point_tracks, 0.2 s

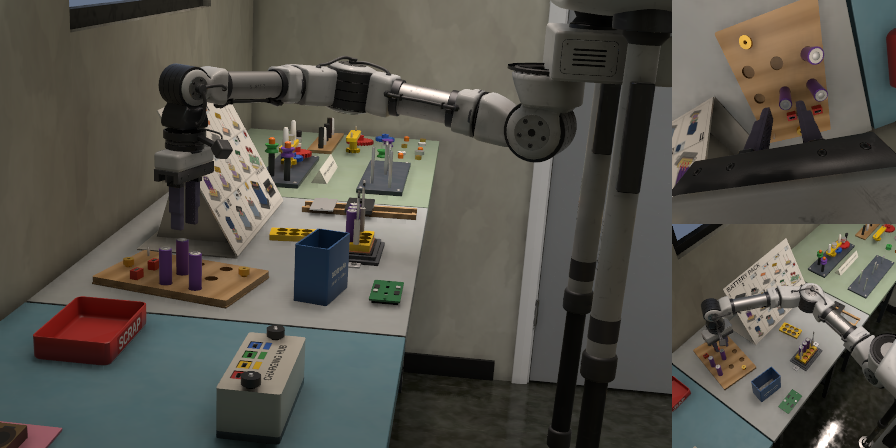R -253 -8 1576, -4 96 27, -40 23 -89, 34. Base. Camera 548, 4 -96 -28
0: (183.7, 147.8, 1.543)
1: (192.2, 215.0, 1.599)
2: (174.8, 222.2, 1.552)
base: (0.000, 0.000, 0.000)

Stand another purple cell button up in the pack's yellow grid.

0: (183.7, 148.6, 1.543)
1: (192.2, 215.7, 1.599)
2: (174.9, 223.0, 1.551)
